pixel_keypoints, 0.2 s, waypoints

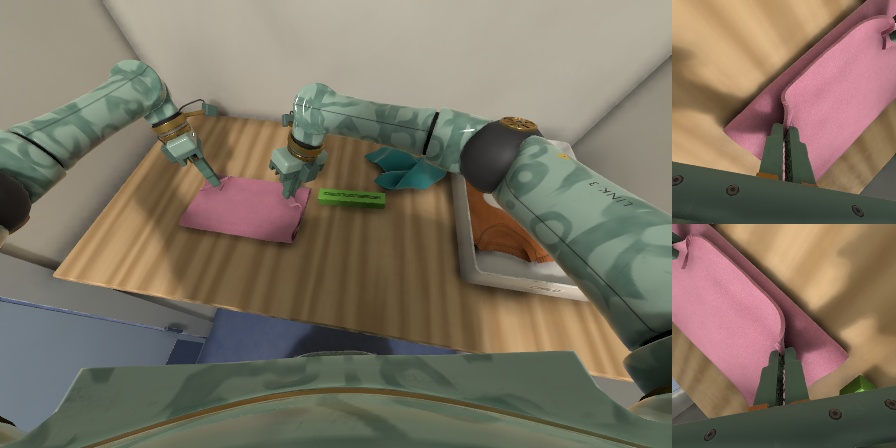R -111 -75 565, -37 58 72, 68 -36 64, 4. L -296 -106 582, 30 69 66, 44 52 -73, 5. Base. Camera 486, 0 -50 -87

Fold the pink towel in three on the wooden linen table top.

R464391494449452502455449493 L342366495379436503378432493 B500500500
